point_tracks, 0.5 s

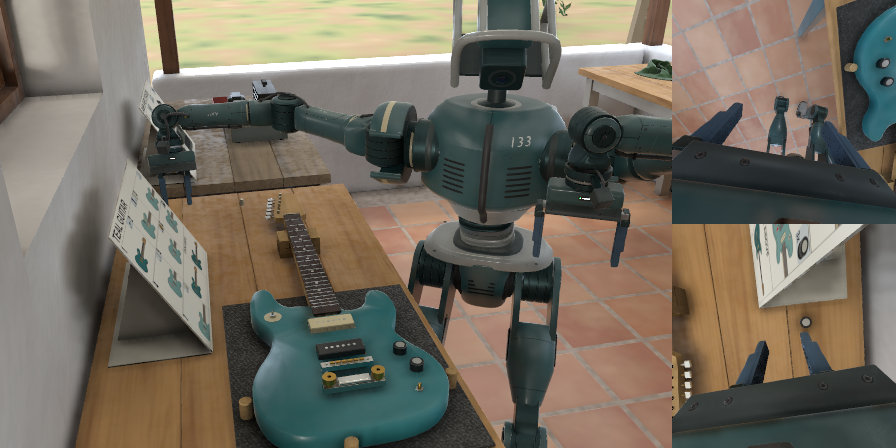R -393 -55 1626, 12 99 9, -95 14 -28, 45. L 392 48 1073, 1 91 42, -95 -12 29, 110. Base. Camera 745, -2 -91 -42
0: (169.7, 152.5, 1.615)
1: (190.1, 199.0, 1.636)
2: (163.3, 202.5, 1.617)
10: (584.9, 184.0, 1.023)
11: (533.1, 247.1, 1.092)
12: (616.9, 257.6, 1.054)
base: (0.000, 0.000, 0.000)

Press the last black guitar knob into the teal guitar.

0: (157.2, 178.2, 1.613)
1: (175.0, 225.7, 1.624)
2: (147.9, 227.8, 1.615)
10: (584.8, 183.9, 1.023)
11: (533.1, 247.1, 1.092)
12: (616.9, 257.5, 1.054)
